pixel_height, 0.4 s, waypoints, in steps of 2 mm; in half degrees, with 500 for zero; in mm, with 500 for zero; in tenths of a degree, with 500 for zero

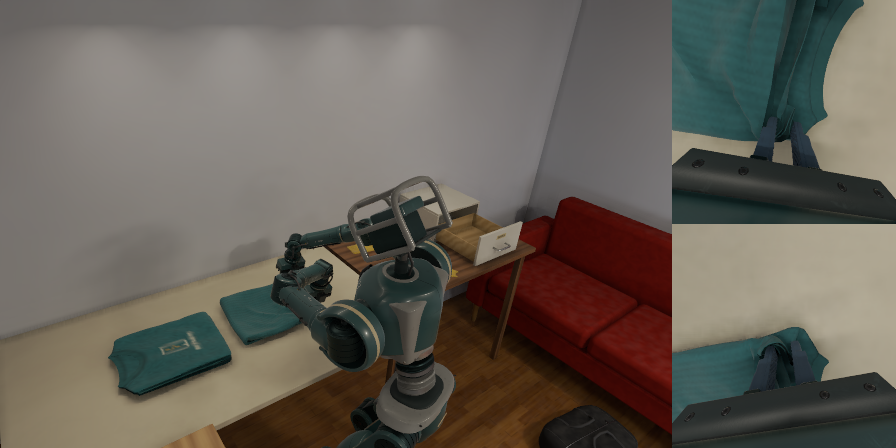R -155 1128 1619, -18 98 11, 84 9 54, 21. L -42 1131 1442, -18 98 12, 83 9 56, 21. Base. Camera 1944, 2 46 89, 100 -5 0

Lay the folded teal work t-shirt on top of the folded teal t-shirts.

R288279409 L310304407500500500500 B500500500
